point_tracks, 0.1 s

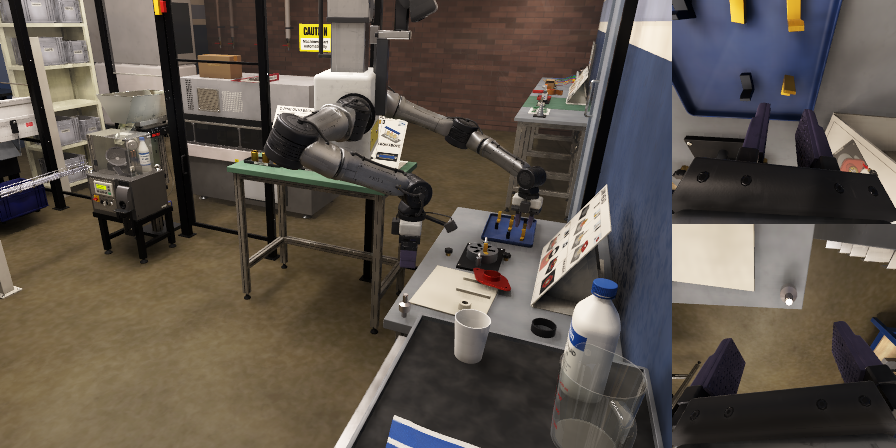R 190 78 1271, -1 92 39, -19 38 -91, 94. L 677 -2 1761, -1 92 38, 86 20 -47, 30. Camera 746, 1 -92 -39
0: (411.0, 209.8, 1.224)
1: (409.2, 243.7, 1.322)
2: (406.7, 262.7, 1.219)
10: (528.1, 190.9, 1.715)
11: (529.9, 224.0, 1.749)
12: (515.5, 221.1, 1.772)

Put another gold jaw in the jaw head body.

0: (411.0, 209.8, 1.224)
1: (409.1, 243.7, 1.322)
2: (406.6, 262.7, 1.218)
10: (528.5, 192.7, 1.721)
11: (530.3, 225.6, 1.755)
12: (516.0, 222.7, 1.779)
